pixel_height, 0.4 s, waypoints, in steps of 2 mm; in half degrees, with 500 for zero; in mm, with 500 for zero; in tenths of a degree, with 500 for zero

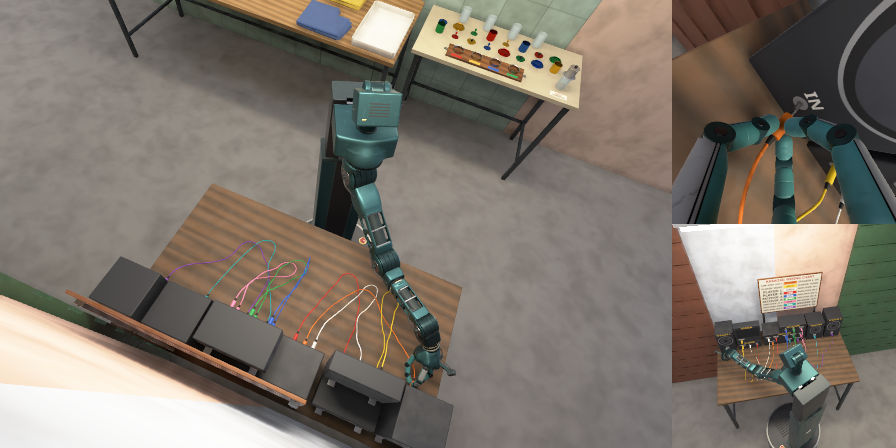R 421 1317 84, -30 67 -69, -93 -37 4, 10, tips 0 -15 152, 8 5 150, -13 8 153. Base. Camera 1374, 10 88 47, 99 -11 0

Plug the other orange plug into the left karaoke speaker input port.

R412384029500500500490t500504498i500500500m504496497
